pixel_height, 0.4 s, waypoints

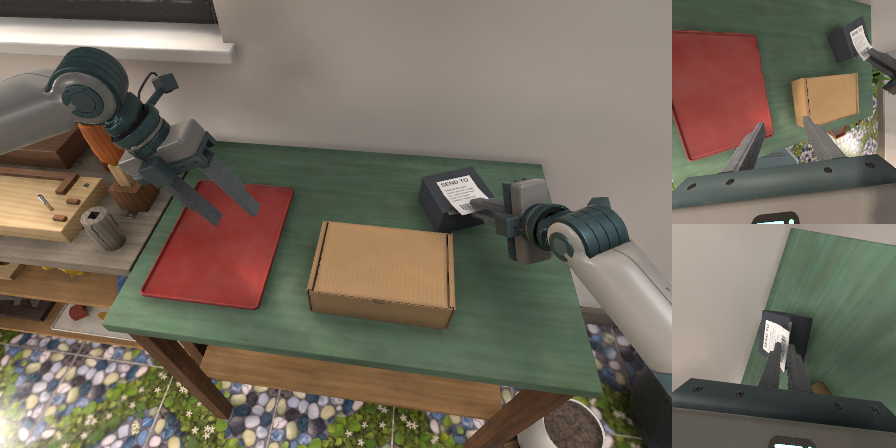R 260 571 507, -20 62 76, 16 79 -60, 12. L -186 474 424, 43 90 2, 89 -42 -15, 70. Camera 665, -2 77 64, 100 3 0

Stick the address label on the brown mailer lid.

R477206092500500500488 L231210190500500500500
